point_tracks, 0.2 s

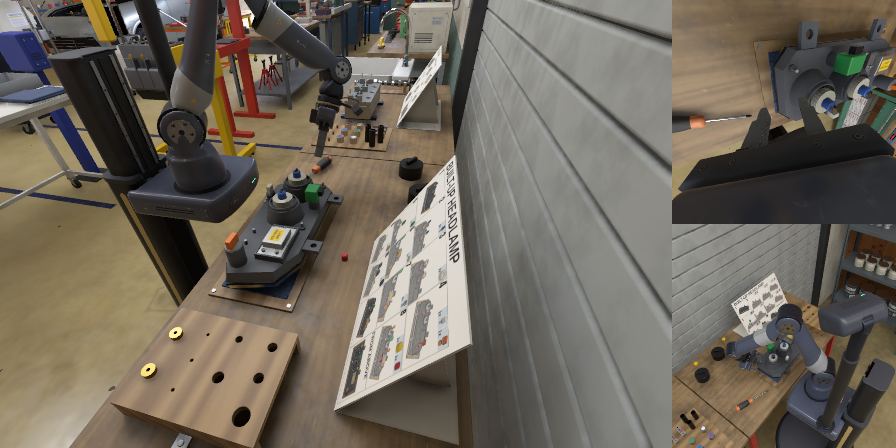R -49 -208 912, -22 94 25, 0 25 -97, 43. Base. Camera 1417, -3 -78 -63
0: (327.0, 109.0, 0.882)
1: (318.6, 151.2, 0.942)
2: (317.5, 151.9, 0.882)
base: (0.000, 0.000, 0.000)

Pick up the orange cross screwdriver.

0: (329.2, 107.8, 0.946)
1: (316.1, 146.7, 0.997)
2: (321.9, 147.6, 0.938)
